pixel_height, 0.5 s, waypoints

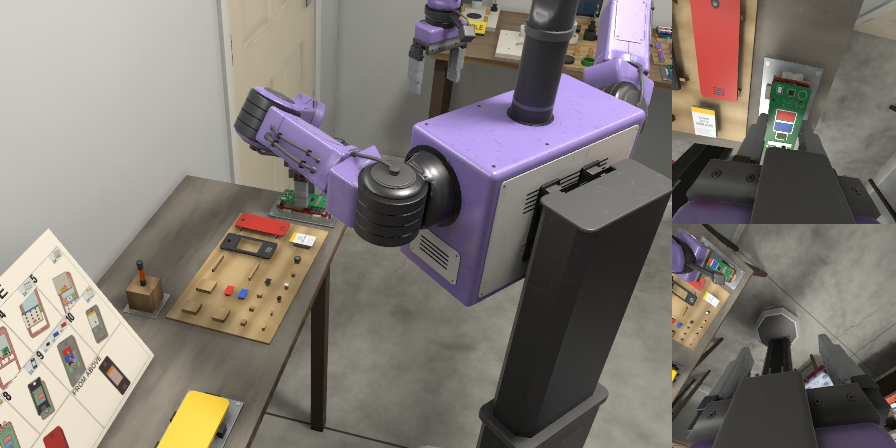R 214 605 1278, 0 100 0, 82 0 57, 94. L -48 912 1305, 0 100 0, 27 0 96, 46. Base. Camera 962, 2 61 80, 100 -3 0

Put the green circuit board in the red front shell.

R433080357 L304199035500500500515 B500500500
